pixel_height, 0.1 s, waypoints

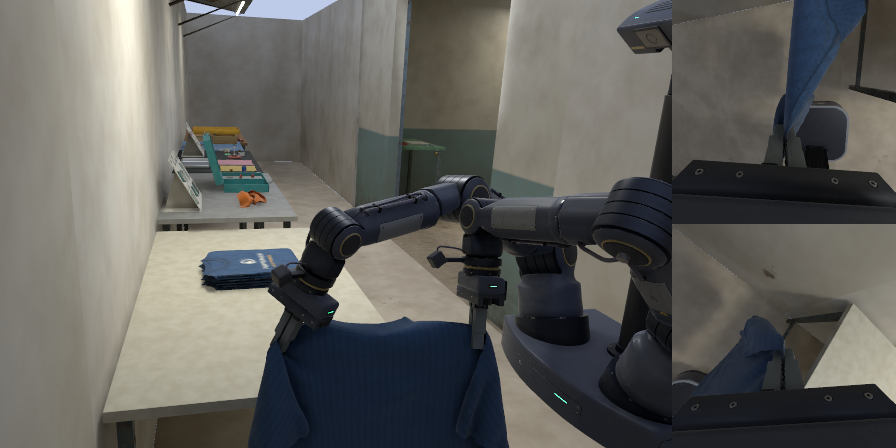R -81 438 838, -41 91 3, -75 -35 56, 3. L 269 439 873, -3 97 -24, -10 24 97, 3. Base. Camera 706, 1 26 97, 100 -4 0

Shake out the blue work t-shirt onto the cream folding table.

R279342267498502499497 L475340267500500500498 B500501500
